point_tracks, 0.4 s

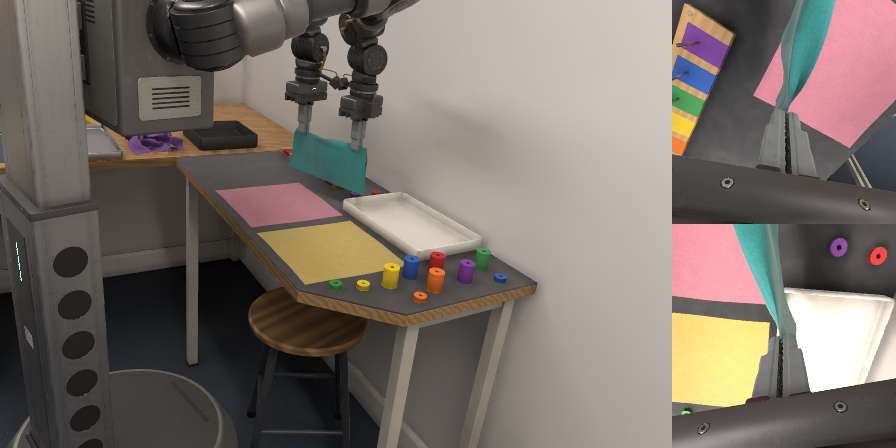R 51 -195 1423, -10 91 40, 66 -24 72, 2. L -85 -256 1530, -10 91 40, -66 24 -71, 2. Base. Camera 563, 10 -91 -40
0: (361.7, 95.0, 1.376)
1: (353.0, 144.4, 1.415)
2: (358.6, 143.1, 1.431)
10: (306.4, 80.6, 1.483)
11: (299.9, 126.9, 1.522)
12: (305.7, 125.9, 1.538)
base: (0.000, 0.000, 0.000)

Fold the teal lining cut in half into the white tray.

0: (361.4, 94.9, 1.376)
1: (353.0, 144.2, 1.416)
2: (358.1, 143.1, 1.430)
10: (306.2, 80.5, 1.483)
11: (300.0, 126.7, 1.523)
12: (305.3, 125.8, 1.537)
base: (0.000, 0.000, -0.205)
